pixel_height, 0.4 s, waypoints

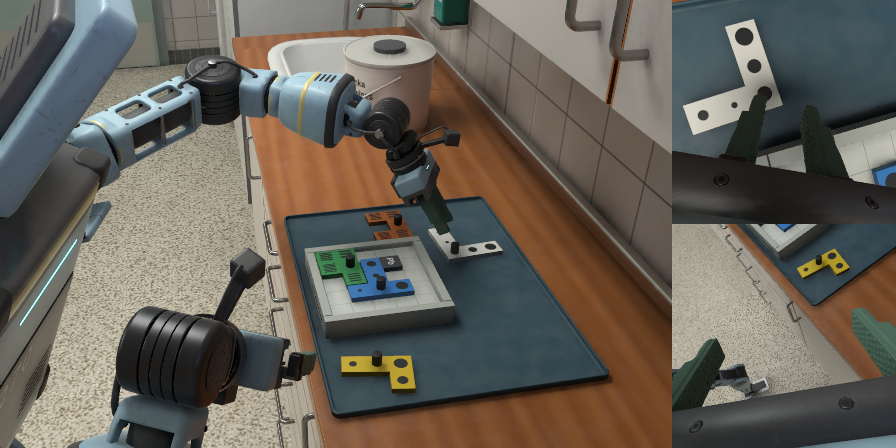R -92 528 604, 18 63 76, 96 4 -26, 110. L 186 696 1136, 50 85 -15, -26 -1 -96, 31. Base. Camera 785, 0 52 85, 100 1 0

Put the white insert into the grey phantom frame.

R252349257 L455227068500493499500 B500500500
